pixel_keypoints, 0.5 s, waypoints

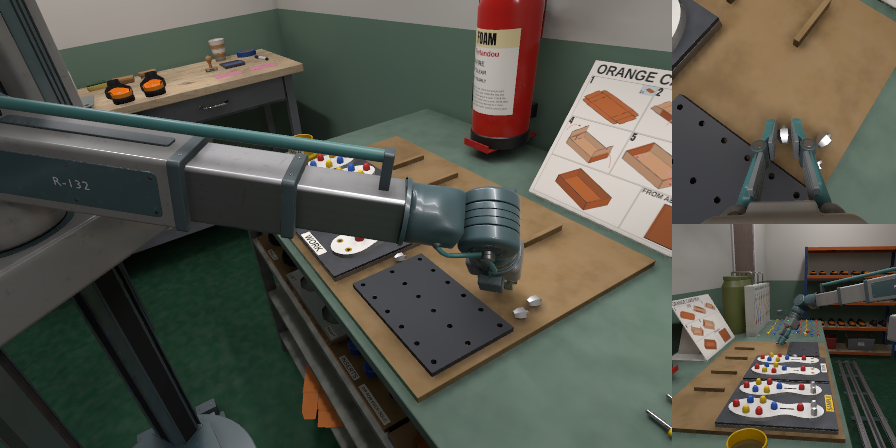R 268 90 693, 38 39 84, 89 10 -45, 18. Base. Camera 525, -12 -83 -54

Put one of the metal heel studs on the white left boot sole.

R666542511655586502668588517 B500500500
